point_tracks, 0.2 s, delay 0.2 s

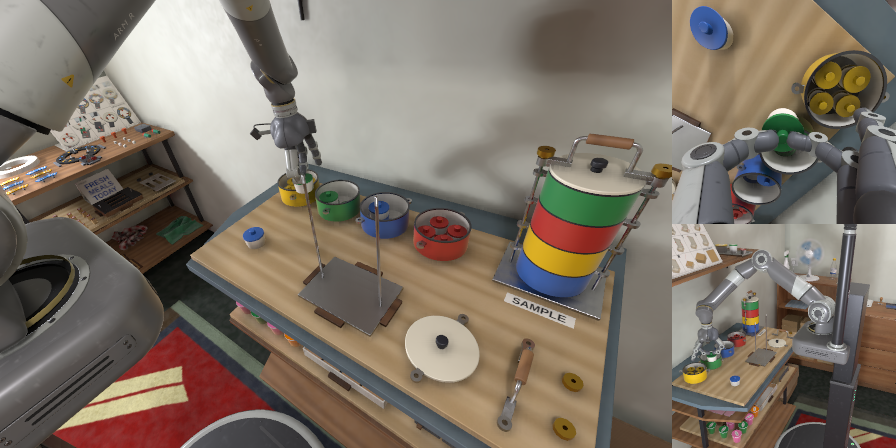R -93 -130 881, 16 79 59, 10 -61 79, 9, tips 0 -19 157, 30 99 175, 0 14 160, -30 98 175. Base. Camera 582, -11 -78 -62
0: (290.8, 134.2, 0.810)
1: (300.5, 178.3, 0.869)
2: (302.4, 173.2, 0.892)
3: (0.000, -0.019, 0.157)
4: (0.030, 0.099, 0.175)
5: (0.000, 0.014, 0.160)
6: (-0.030, 0.098, 0.175)
base: (0.000, 0.000, 0.000)

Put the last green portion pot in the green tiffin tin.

0: (326.4, 132.2, 0.810)
1: (334.8, 175.8, 0.870)
2: (338.0, 172.3, 0.884)
3: (0.000, -0.014, 0.155)
4: (0.030, 0.098, 0.176)
5: (0.000, 0.006, 0.156)
6: (-0.030, 0.095, 0.176)
base: (0.000, 0.000, -0.001)
